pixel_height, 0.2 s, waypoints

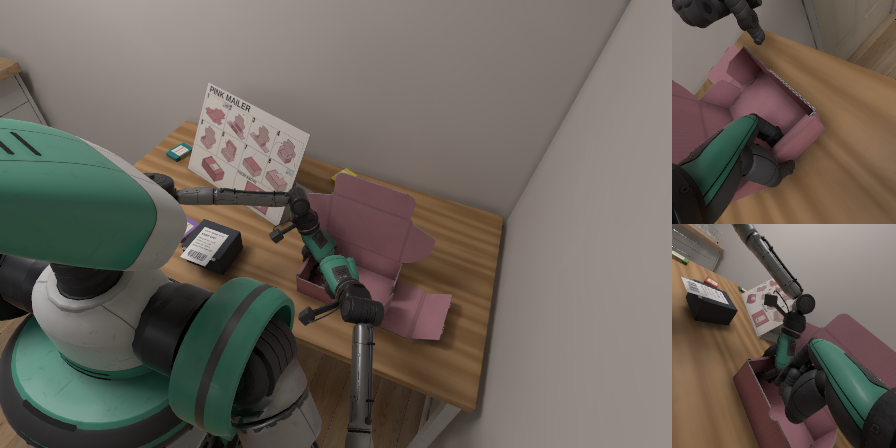R 24 798 539, -11 92 38, -28 -40 87, 0, tips 21 44 80, 18 44 123, 6 43 74, -10 40 66, -22 38 60. L -11 914 657, -19 97 13, -80 -23 55, 5, tips 15 -34 124, 23 -56 125, 6 -53 124, -10 -43 57, -22 -42 51. Base. Camera 937, 5 74 67, 100 -6 0

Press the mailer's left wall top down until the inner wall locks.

R344287143486490491500t500500500i499504501m500500500r500500500l500500500 L307266022499504500495t502483494i499506497m499504498r500500499l500500500 B500500500
